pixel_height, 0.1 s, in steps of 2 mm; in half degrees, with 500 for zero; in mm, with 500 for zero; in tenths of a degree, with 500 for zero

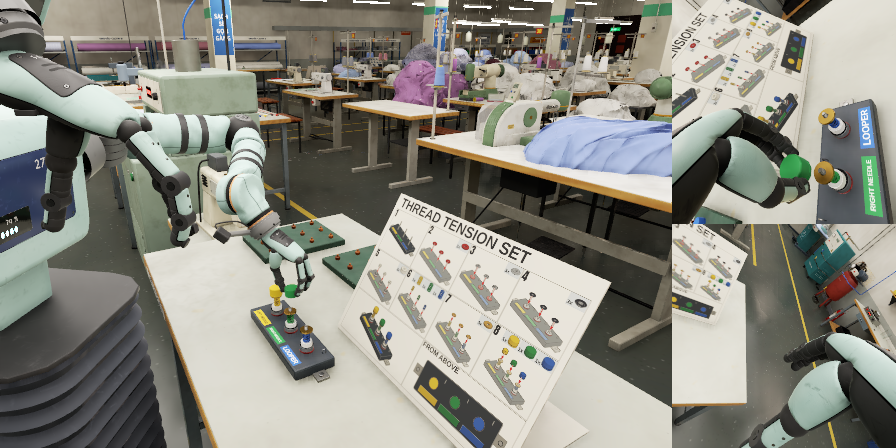R -154 112 291, 0 100 0, 99 0 -15, 81, tips 13 -10 103, 18 89 104, 3 90 105. L -89 427 752, 3 100 -1, -94 3 35, 19, tips 13 -22 105, 20 -54 106, 5 -54 106. Base. Camera 1336, 0 37 93, 100 1 0

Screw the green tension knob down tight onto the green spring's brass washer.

R116220612 L288294450500500500485t501487496i499507498m500506498 B500500500
